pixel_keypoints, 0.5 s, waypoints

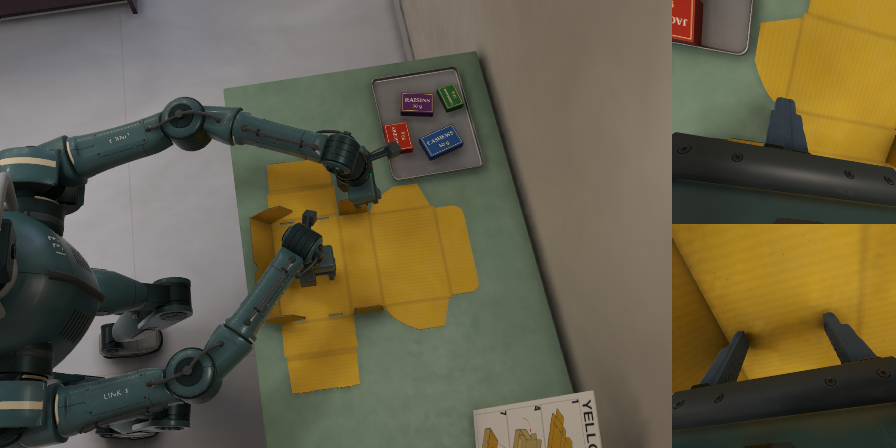R -58 113 1463, 2 37 93, 99 -13 3, 85. L 82 -63 1451, 35 31 88, 12 92 -38, 0. Base. Camera 2215, -2 -37 -93

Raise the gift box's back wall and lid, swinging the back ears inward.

R468554510446586509498576509 L517434525536470523535457523 B500500500
